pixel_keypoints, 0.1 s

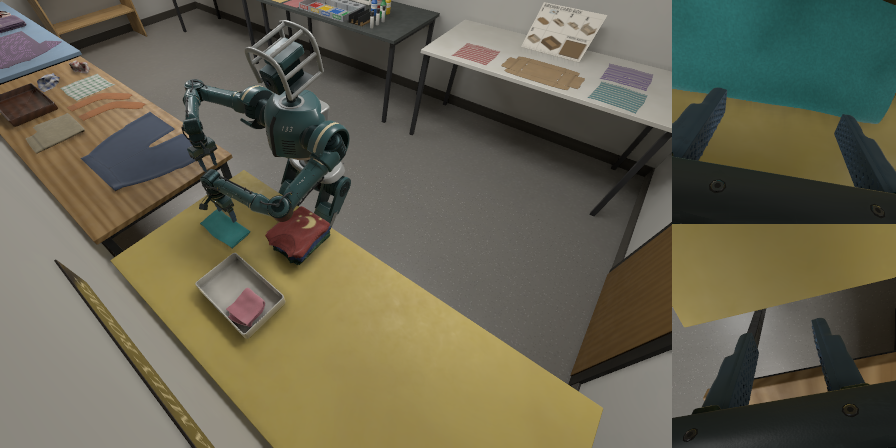R -577 -266 1459, 2 62 78, -66 60 -46, 45. L -477 -44 1394, 2 62 79, -77 -50 41, 89. Base. Camera 1125, -2 -62 -78

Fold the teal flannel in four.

R365380500 L382457504383477503399495504 B500500500
